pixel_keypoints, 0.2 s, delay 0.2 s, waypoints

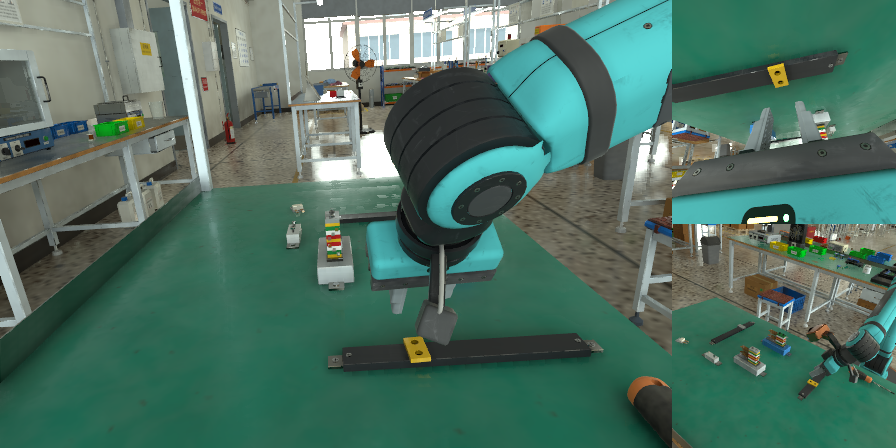R 87 81 476, 2 58 81, -100 8 -3, 32. Base. Camera 314, -6 -94 -33

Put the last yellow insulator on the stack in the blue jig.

R598547510603631507555638507 B500501500
